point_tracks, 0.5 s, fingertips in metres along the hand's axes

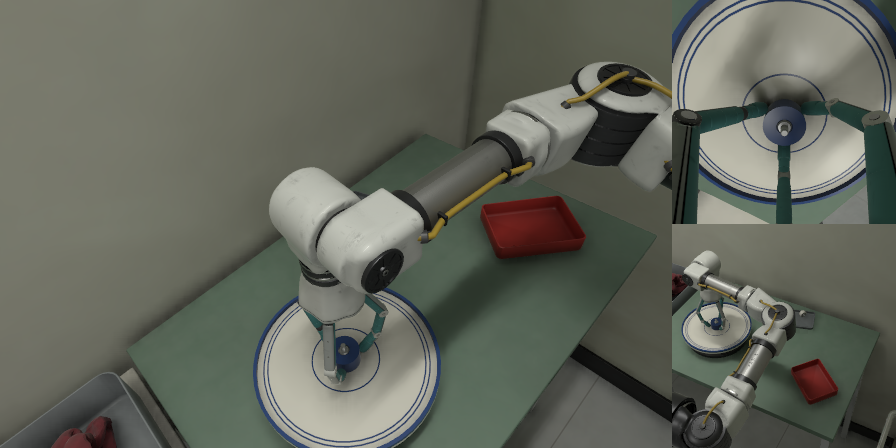R 12 192 651, 11 69 71, 76 40 -51, 44, tips 0 -27 200, 24 14 200, -25 15 200. Base. Camera 667, -11 -70 -71
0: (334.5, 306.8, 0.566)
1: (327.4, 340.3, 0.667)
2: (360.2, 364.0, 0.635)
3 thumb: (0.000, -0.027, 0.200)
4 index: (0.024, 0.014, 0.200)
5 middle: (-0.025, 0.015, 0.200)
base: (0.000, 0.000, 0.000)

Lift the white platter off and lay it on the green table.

0: (332.0, 296.0, 0.547)
1: (330.0, 335.6, 0.644)
2: (353.6, 352.4, 0.621)
3 thumb: (0.000, -0.005, 0.193)
4 index: (-0.003, -0.002, 0.190)
5 middle: (0.002, -0.001, 0.190)
